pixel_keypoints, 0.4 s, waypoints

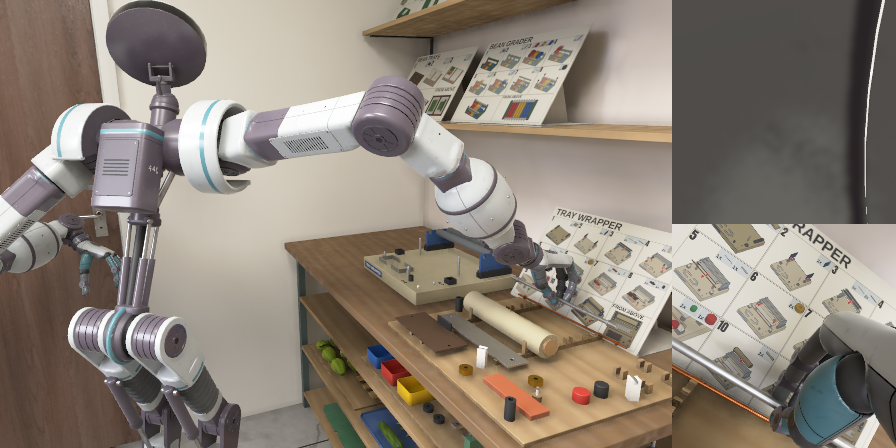R 569 186 1234, 33 89 33, 88 -41 24, 4, tips 22 47 152, 29 71 154, 6 71 154. L -760 203 1564, 19 96 -20, -98 20 7, 93, tips 21 -1 153, 30 -115 154, 6 -115 154. Base. Camera 1397, -2 -97 -24

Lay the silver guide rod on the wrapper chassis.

R693505530700564532706560530t502520493i500487495m500492496 L264538500250597500284586500t500500500i500500500m500500500 B500500500
